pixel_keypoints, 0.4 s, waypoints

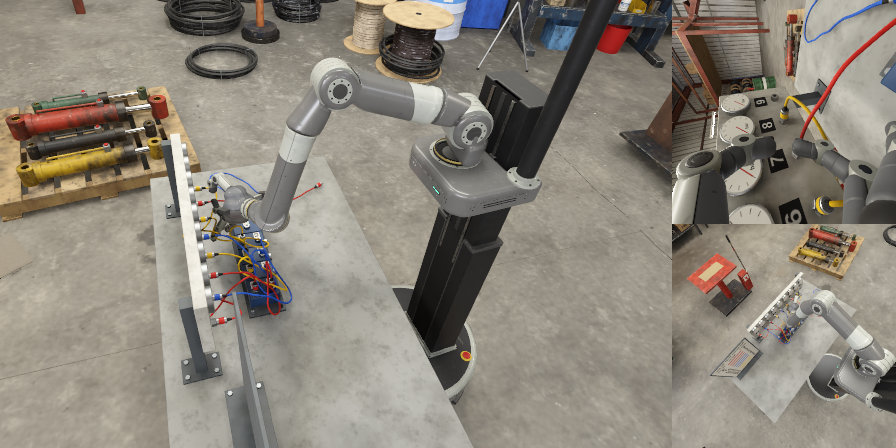R -385 -89 1432, -76 -25 60, 4 91 42, 18, tips 0 -22 158, 30 125 156, 0 20 160, -30 131 150. Base. Camera 1989, 8 -72 -69

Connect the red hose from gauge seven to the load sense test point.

R427420450404402461404416458t500500500i500500500m500500500r500493507 B500500500
